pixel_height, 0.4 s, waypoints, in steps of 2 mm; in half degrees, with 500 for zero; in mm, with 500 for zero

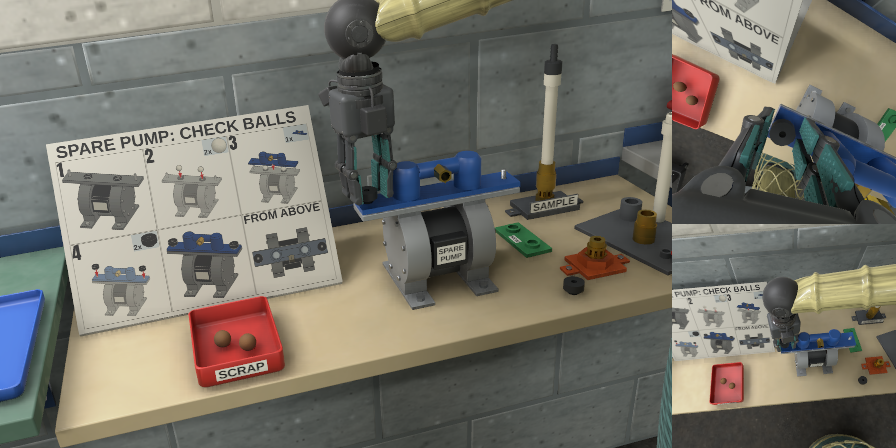R 14 419 958, 1 100 -1, 92 0 39, 37. Camera 1406, -3 45 89, 100 8 0

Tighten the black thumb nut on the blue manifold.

R366184494500404500500
